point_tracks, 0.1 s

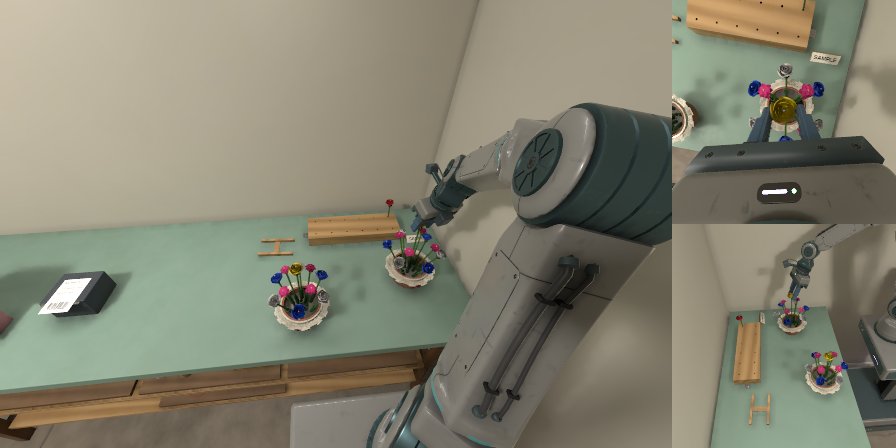R 244 3 745, -13 48 87, 94 -23 27, 35. Base. Camera 736, 0 -75 -67
0: (440.7, 201.1, 0.640)
1: (412.1, 226.4, 0.737)
2: (428.5, 221.9, 0.752)
base: (0.000, 0.000, 0.000)

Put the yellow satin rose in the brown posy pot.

0: (438.2, 207.2, 0.653)
1: (411.3, 231.1, 0.751)
2: (425.8, 227.0, 0.764)
